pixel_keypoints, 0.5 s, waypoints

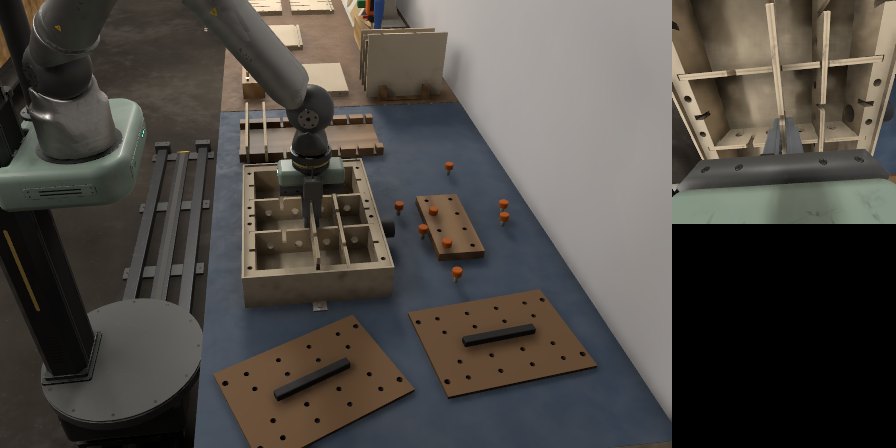R -45 -5 1062, -2 80 60, 99 -6 11, 5. Base. Camera 1458, 1 -80 -60

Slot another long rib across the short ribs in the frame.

R474420508470504507481503506 B500500500
